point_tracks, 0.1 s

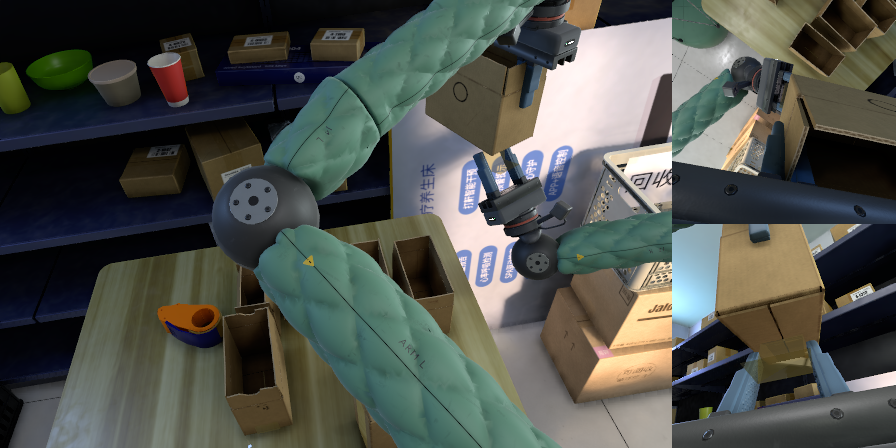R 285 -129 868, -42 -91 -7, 85 -42 32, 48. L 296 -200 752, 9 72 69, -51 -56 65, 2. Camera 979, -9 -72 -69
0: (516.8, 212.3, 0.876)
1: (477.2, 159.5, 0.857)
2: (504.8, 145.8, 0.879)
10: (537.8, 19.9, 0.669)
11: (517.0, 94.2, 0.759)
12: (527.5, 99.5, 0.745)

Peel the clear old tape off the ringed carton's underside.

0: (517.2, 212.1, 0.876)
1: (479.5, 158.3, 0.859)
2: (503.1, 146.6, 0.877)
10: (537.8, 19.9, 0.669)
11: (517.4, 94.3, 0.758)
12: (527.2, 99.2, 0.745)
